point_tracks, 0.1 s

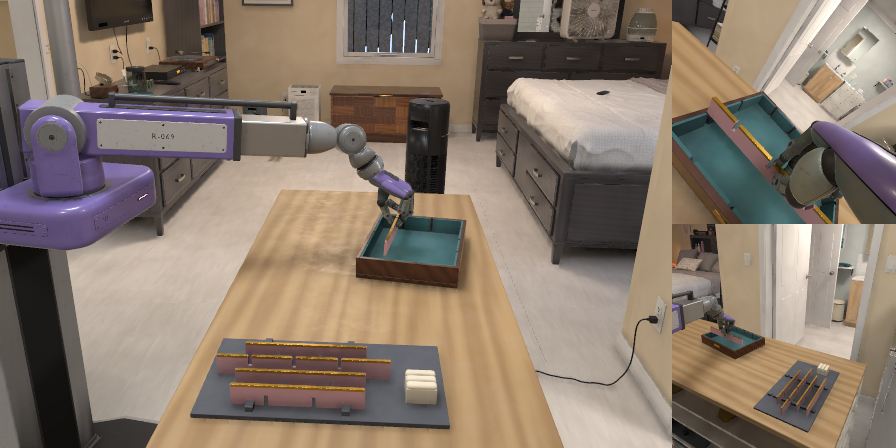R 141 -8 1511, 0 93 36, 100 2 -4, 2, tips 15 40 121, 23 59 122, 6 55 123, -8 28 64, -17 30 56. Base. Camera 618, 0 -94 -35
0: (396.2, 171.1, 1.467)
1: (389.8, 219.7, 1.512)
2: (399.0, 219.8, 1.511)
3: (0.015, 0.040, 0.121)
4: (0.023, 0.059, 0.122)
5: (0.006, 0.055, 0.123)
6: (-0.008, 0.028, 0.064)
7: (-0.017, 0.030, 0.056)
base: (0.000, 0.000, 0.000)

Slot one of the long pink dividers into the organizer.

0: (396.3, 172.9, 1.469)
1: (390.2, 221.4, 1.513)
2: (398.7, 221.5, 1.512)
3: (0.013, 0.045, 0.119)
4: (0.023, 0.057, 0.121)
5: (0.006, 0.051, 0.121)
6: (-0.008, 0.028, 0.063)
7: (-0.016, 0.031, 0.058)
